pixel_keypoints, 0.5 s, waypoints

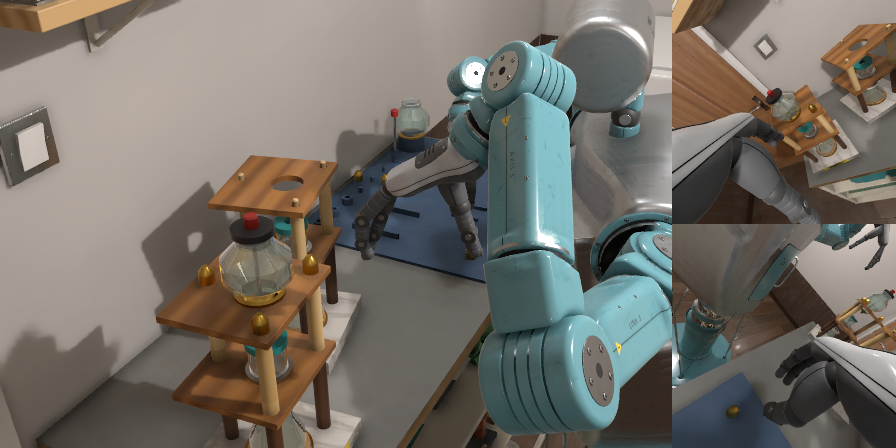R 248 -53 1532, 4 87 49, -24 48 -84, 36, tips 15 21 124, 24 73 126, 6 73 126. L 95 24 908, 6 87 50, 98 3 -17, 96, tips 15 12 123, 21 -106 124, 4 -106 125. Base. Camera 878, -6 -87 -50

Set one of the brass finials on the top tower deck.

R635441537633510538632535535t500501500i500498500m500498500 L583385500 B500500500
